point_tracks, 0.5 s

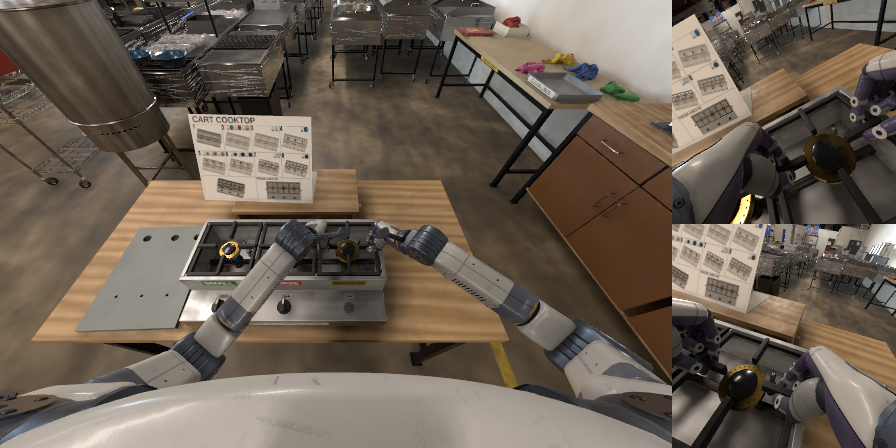R 105 68 706, -45 55 71, 0 -79 61, 0, tips 15 36 124, 16 55 125, 6 43 72, -10 40 64, -21 39 58. L -29 68 705, 23 60 77, 1 79 -62, 0, tips 15 -36 124, 16 -55 125, 6 -44 73, -10 -40 65, -21 -39 59. Base. Head 0 52. Camera 1524, 0 -62 -79
0: (392.3, 224.0, 0.621)
1: (368.5, 247.4, 0.699)
2: (367.9, 242.0, 0.712)
3: (0.015, 0.036, 0.124)
4: (0.016, 0.055, 0.125)
5: (0.006, 0.043, 0.072)
6: (-0.010, 0.040, 0.064)
7: (-0.021, 0.039, 0.058)
10: (314.4, 221.5, 0.613)
11: (325.7, 247.2, 0.699)
12: (325.8, 241.8, 0.711)
13: (0.015, -0.036, 0.124)
14: (0.016, -0.055, 0.125)
15: (0.006, -0.044, 0.073)
16: (-0.010, -0.040, 0.065)
17: (-0.021, -0.039, 0.059)
base: (0.000, 0.000, 0.000)
head: (-0.001, 0.907)

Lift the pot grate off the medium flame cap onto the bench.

0: (393.5, 220.7, 0.608)
1: (369.1, 244.9, 0.687)
2: (368.5, 239.4, 0.699)
3: (0.018, 0.060, 0.113)
4: (0.022, 0.029, 0.112)
5: (0.006, 0.044, 0.067)
6: (-0.010, 0.040, 0.059)
7: (-0.020, 0.040, 0.055)
10: (314.0, 218.1, 0.600)
11: (325.5, 244.7, 0.687)
12: (325.6, 239.3, 0.699)
13: (0.018, -0.063, 0.112)
14: (0.022, -0.030, 0.111)
15: (0.006, -0.044, 0.067)
16: (-0.010, -0.040, 0.059)
17: (-0.020, -0.039, 0.055)
